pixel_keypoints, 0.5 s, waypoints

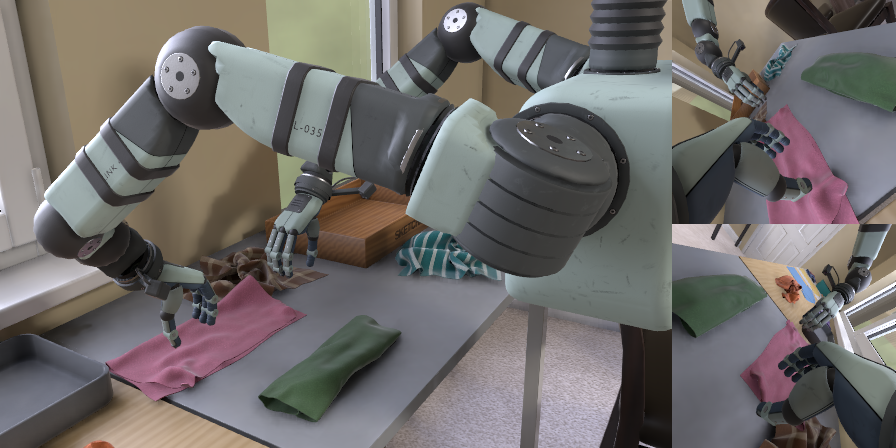R -61 69 1047, -2 96 28, -58 22 -78, 48, tips 12 9 104, 18 70 105, 3 70 105, -10 70 102. L -196 142 861, 8 92 38, -54 37 -76, 48, tips 13 -9 104, 18 -70 105, 3 -70 105, -11 -70 102. Base. Camera 1223, -4 -94 -33

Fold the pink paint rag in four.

R429476468447573472415593468t500499500i500500500m500501500r500500500 L325525459326666462358631460t500497500i500503500m500502500r500502500 B500500500
